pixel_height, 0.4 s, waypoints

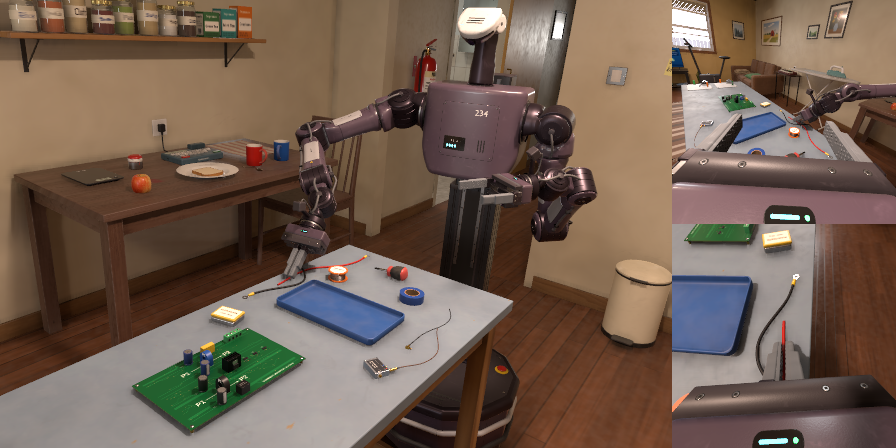R -84 575 1223, -34 69 -64, -88 0 47, 4. L 350 350 1242, -97 7 -23, -23 -1 97, 110. Base. Camera 590, 2 34 94, 100 -5 0

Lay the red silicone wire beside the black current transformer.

R289268027500500499496 L473191240 B500500500
